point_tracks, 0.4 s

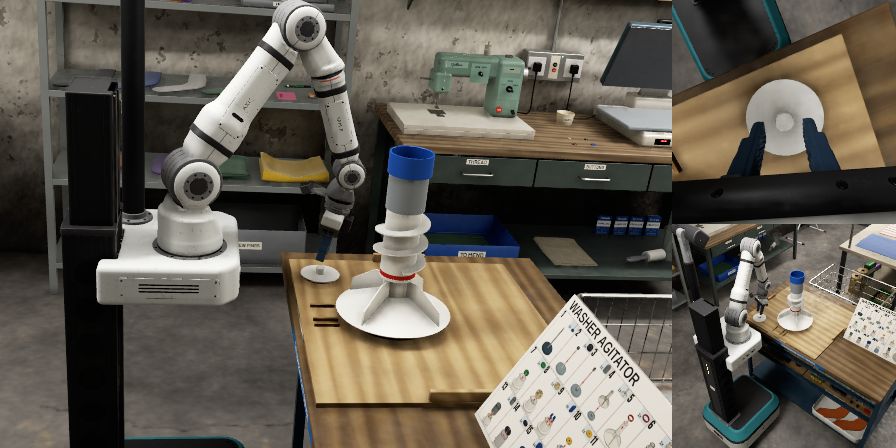R -33 71 2071, -29 87 39, 17 -35 92, 36. Base. Camera 917, 9 -92 -37
0: (335.7, 208.9, 2.024)
1: (319.5, 256.1, 2.046)
2: (323.7, 247.4, 2.097)
base: (0.000, 0.000, 0.000)

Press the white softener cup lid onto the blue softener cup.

0: (335.5, 210.3, 2.025)
1: (319.4, 257.5, 2.047)
2: (323.7, 248.7, 2.098)
